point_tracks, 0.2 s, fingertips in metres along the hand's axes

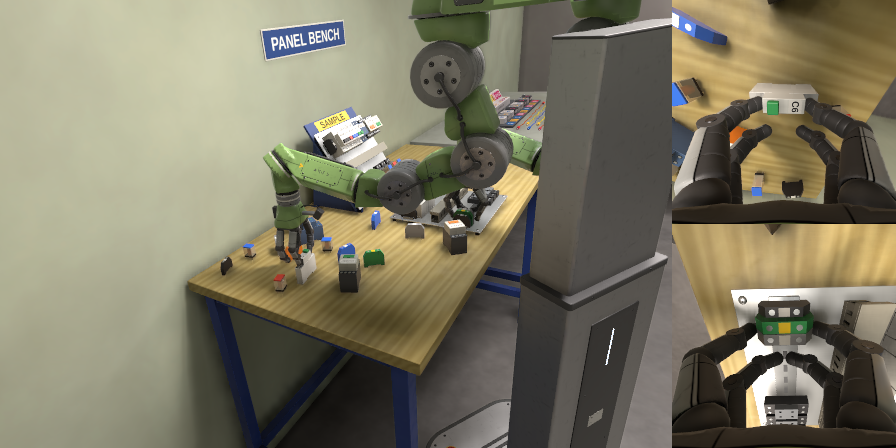R 398 -34 1323, 10 90 42, -83 -16 54, 57, tips 18 -37 145, 18 36 145, -18 9 140, -18 -9 140. L -102 80 1150, 11 90 42, -39 43 -82, 41, tips 18 28 147, 18 -29 148, -18 -22 147, -18 23 147. Base. Camera 614, -10 -90 -42
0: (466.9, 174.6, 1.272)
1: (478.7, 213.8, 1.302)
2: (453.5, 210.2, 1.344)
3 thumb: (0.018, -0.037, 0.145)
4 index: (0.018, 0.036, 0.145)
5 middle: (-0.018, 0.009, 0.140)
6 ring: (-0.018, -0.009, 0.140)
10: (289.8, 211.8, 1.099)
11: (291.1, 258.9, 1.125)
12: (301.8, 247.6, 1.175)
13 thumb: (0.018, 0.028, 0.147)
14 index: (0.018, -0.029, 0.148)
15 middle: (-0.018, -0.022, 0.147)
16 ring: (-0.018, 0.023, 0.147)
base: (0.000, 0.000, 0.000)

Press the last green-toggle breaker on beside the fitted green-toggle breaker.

0: (467.4, 172.8, 1.269)
1: (482.1, 212.5, 1.295)
2: (451.4, 208.1, 1.346)
3 thumb: (0.018, -0.044, 0.146)
4 index: (0.018, 0.046, 0.146)
5 middle: (-0.018, 0.036, 0.146)
6 ring: (-0.018, -0.036, 0.146)
10: (290.1, 212.0, 1.099)
11: (293.0, 257.4, 1.132)
12: (300.6, 249.3, 1.168)
13 thumb: (0.018, 0.001, 0.136)
14 index: (0.018, 0.008, 0.131)
15 middle: (-0.018, 0.008, 0.132)
16 ring: (-0.018, -0.008, 0.131)
